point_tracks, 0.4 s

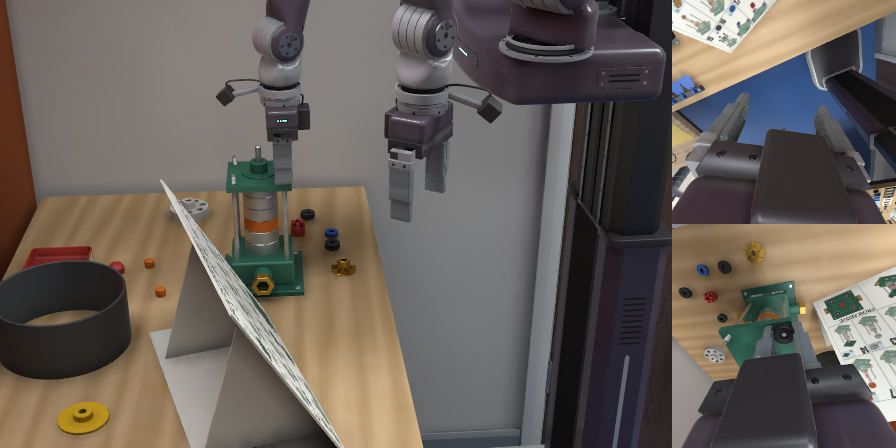R -87 -85 1638, 1 90 44, 9 44 -90, 28. L 110 -36 1312, 1 90 44, 50 -38 78, 94. Base. Camera 855, -1 -90 -44
0: (279.5, 102.1, 1.585)
1: (281.3, 165.8, 1.659)
2: (282.6, 177.1, 1.617)
10: (421.0, 109.1, 1.259)
11: (436.1, 180.3, 1.356)
12: (398.9, 211.5, 1.267)
base: (0.000, 0.000, 0.000)

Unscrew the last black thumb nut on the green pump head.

0: (279.8, 102.3, 1.584)
1: (280.8, 169.4, 1.645)
2: (283.7, 173.9, 1.628)
10: (420.9, 109.1, 1.259)
11: (436.0, 180.3, 1.356)
12: (398.8, 211.5, 1.267)
